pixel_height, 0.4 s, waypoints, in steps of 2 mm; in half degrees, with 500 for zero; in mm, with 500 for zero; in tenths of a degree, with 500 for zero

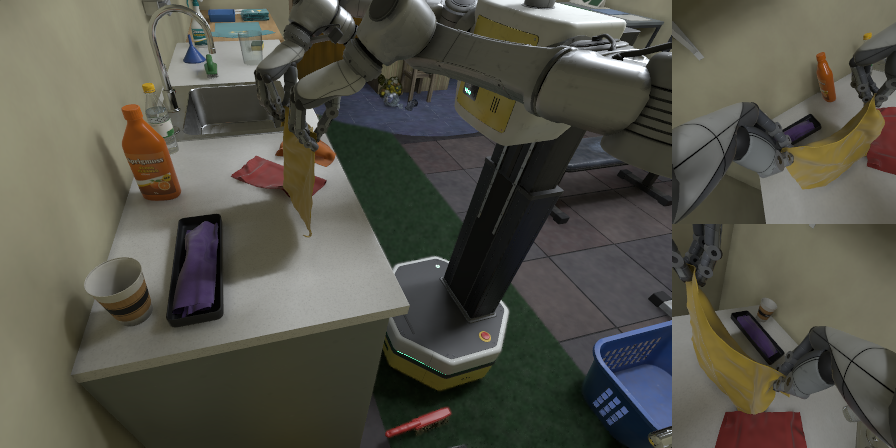R -117 338 765, 1 100 -6, -80 -3 -60, 0, tips 17 43 135, 27 52 135, 8 54 137, -11 52 131. L -32 297 580, -7 98 16, 98 4 20, 0, tips 18 -47 133, 26 -60 136, 6 -57 134, -11 -54 132. Base. Camera 1505, 2 66 75, 100 -3 0

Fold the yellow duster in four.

R280112584t503524490i495488494m498491495 Lt501484493i497512495m501503499r500500500
